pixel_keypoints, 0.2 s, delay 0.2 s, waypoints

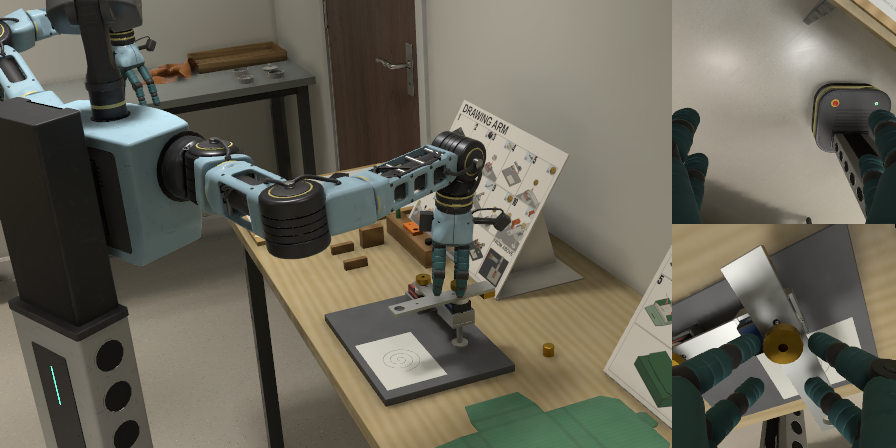R 186 95 1469, -1 91 42, -7 41 -91, 32, tips 18 -24 131, 19 24 132, -19 23 131, -19 -23 131. L -483 -296 2102, 8 91 40, 76 21 -61, 112, tips 19 66 131, 19 -66 131, -19 -66 131, -19 66 131. Base. Camera 830, -8 -91 -40

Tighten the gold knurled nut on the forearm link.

R617487496603585484628595497t500500500i500500500m500499500r500500500 L288238500315318500280308500 B500500500
